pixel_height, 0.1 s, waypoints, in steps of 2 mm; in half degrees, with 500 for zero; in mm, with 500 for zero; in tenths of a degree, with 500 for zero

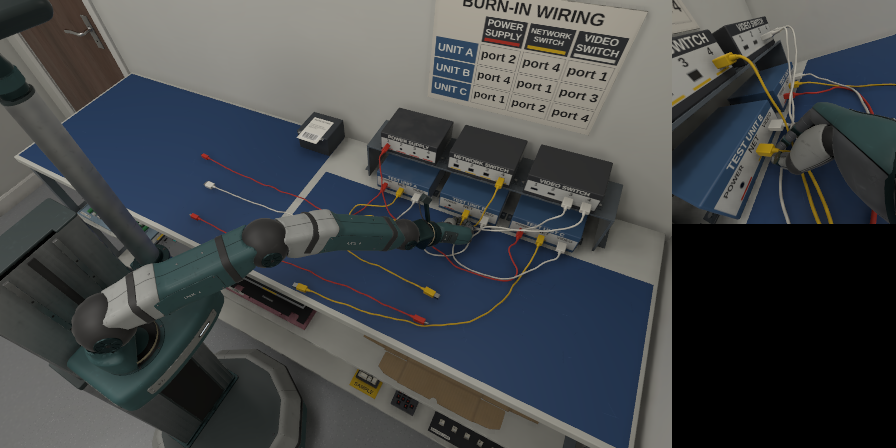R 259 934 717, 35 50 79, 86 16 -49, 0, tips 14 38 124, 16 56 125, 6 44 69. Base. Camera 1819, -8 78 62, 100 10 0

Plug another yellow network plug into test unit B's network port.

R461220444501499499511t501490500i499510500m500500502 B500500500
